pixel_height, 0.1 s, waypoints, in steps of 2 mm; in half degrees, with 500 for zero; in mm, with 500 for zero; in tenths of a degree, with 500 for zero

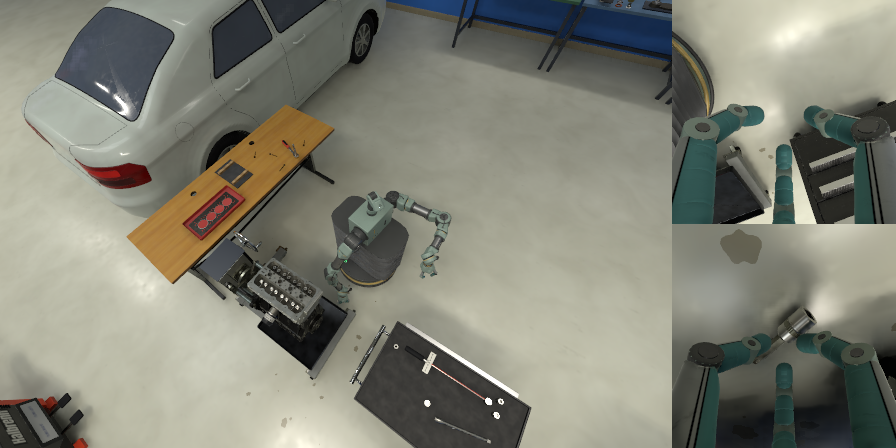R -150 2474 632, -5 100 -7, 18 -6 -98, 28, tips 0 -23 146, 20 11 145, -18 11 146. L 465 1889 653, 13 98 -12, 91 -16 -37, 44, tips 0 30 147, 26 -15 146, -26 -15 146. Base. Camera 2515, -7 87 49, 100 9 0

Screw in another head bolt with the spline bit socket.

R340300020500522498496t500501500i500500500m501499500 L426273313500500500501t500500500i500500500m500500500 B500500500
